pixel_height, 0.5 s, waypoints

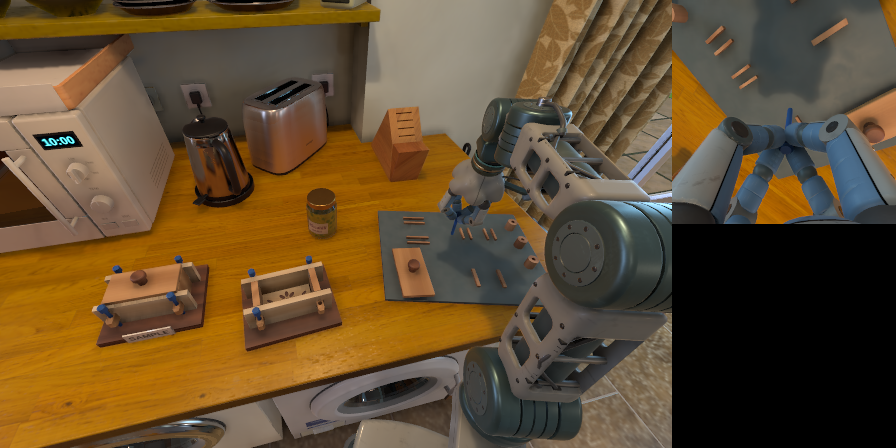R 296 467 505, 4 98 21, -98 8 -16, 8, tips 0 -10 157, 14 0 157, 0 16 157, -13 0 157. Base. Head 21 45. Camera 624, 0 71 71, 100 0 0

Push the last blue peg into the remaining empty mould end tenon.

R392240171495458501492t500521486i467501476m500465474r532501477 B500500500
